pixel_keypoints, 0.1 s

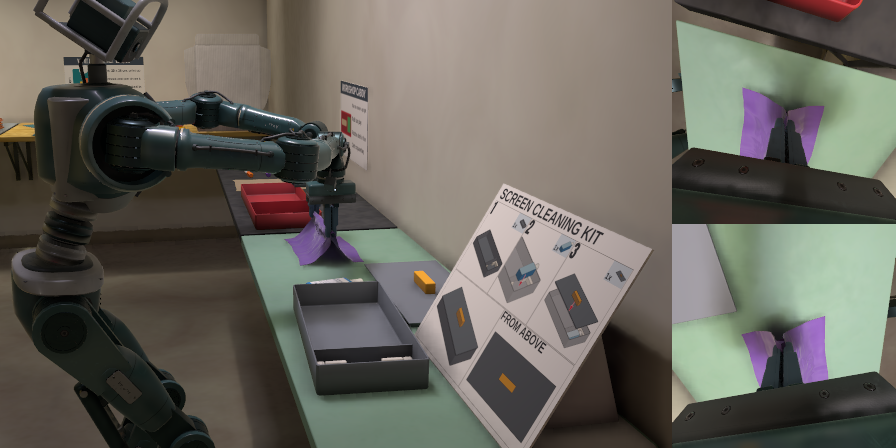R -12 19 1868, 0 97 24, -98 5 -21, 2. L -57 -31 2069, 0 97 24, 98 -5 21, 2. Base. Camera 532, 0 -97 -23

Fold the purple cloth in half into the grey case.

R494409495500484496488485495 L477390495480457495475457495 B500500500
